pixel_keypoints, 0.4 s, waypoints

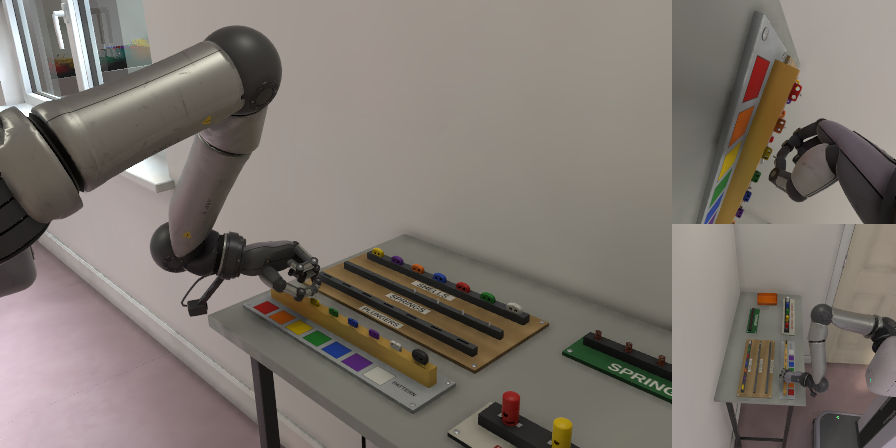R -26 95 926, 80 56 -24, 52 -43 74, 0, tips 15 34 90, 17 44 92, 6 37 56, -8 35 50. Base. Camera 1265, -5 -93 -38

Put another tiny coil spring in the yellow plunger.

R415531501t501502498i500498499m500500500r500500500 B500500500
